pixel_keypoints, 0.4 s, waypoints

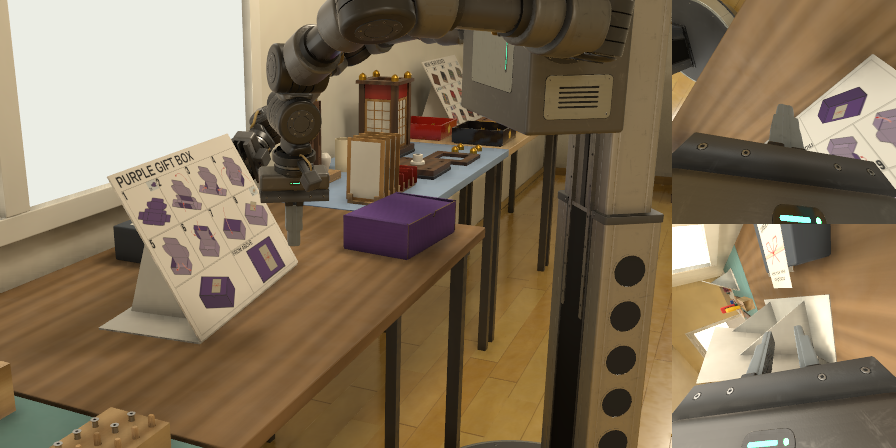R -226 -81 1762, -36 70 -62, 22 71 67, 29. L -71 23 1380, -2 91 40, -99 4 -13, 0. Base. Camera 546, 0 -96 -27

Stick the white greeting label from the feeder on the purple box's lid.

R388396502360438502367463502 L457418500449520500464518500 B500500500
